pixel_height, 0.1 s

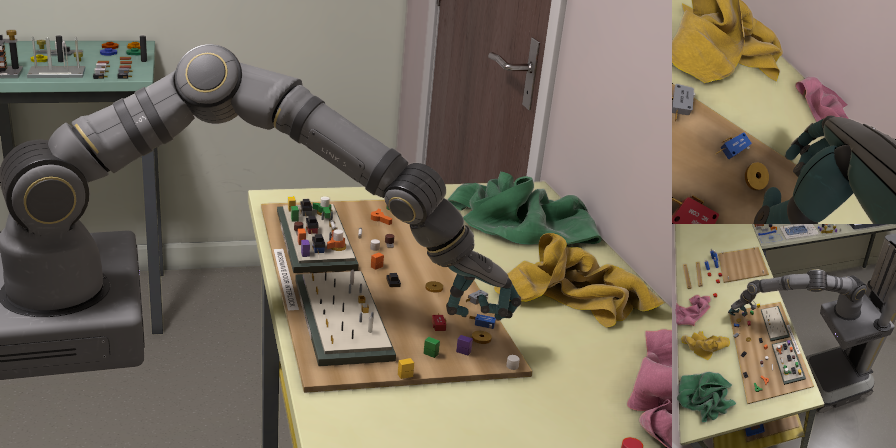R 228 630 1046, 0 100 0, 100 0 -9, 22, tips 14 15 90, 13 63 92, 5 37 62. Base. Camera 676, 2 43 90, 100 -4 0

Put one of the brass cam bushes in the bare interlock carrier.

R480322039500500500501t500500500i500500500m500500500 B500500500
